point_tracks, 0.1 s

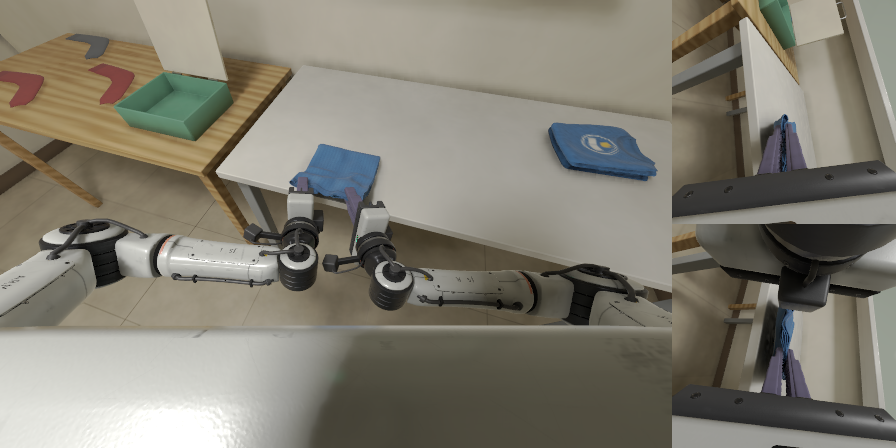R 34 -71 549, -20 -65 73, 10 -76 -64, 7. L -82 -99 565, -8 -65 75, 10 -76 -65, 7. Base. Head 0 58. Camera 1267, 0 -53 -85
0: (363.4, 226.5, 0.461)
1: (348.1, 198.4, 0.558)
2: (349.6, 189.0, 0.541)
10: (300.3, 213.2, 0.475)
11: (302.0, 178.5, 0.556)
12: (301.9, 187.9, 0.574)
base: (0.000, 0.000, 0.000)
head: (0.000, 1.011)

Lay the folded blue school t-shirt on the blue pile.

0: (365.8, 216.3, 0.442)
1: (348.7, 193.0, 0.544)
2: (350.6, 183.0, 0.529)
10: (300.1, 201.8, 0.455)
11: (301.9, 171.8, 0.544)
12: (301.3, 181.9, 0.559)
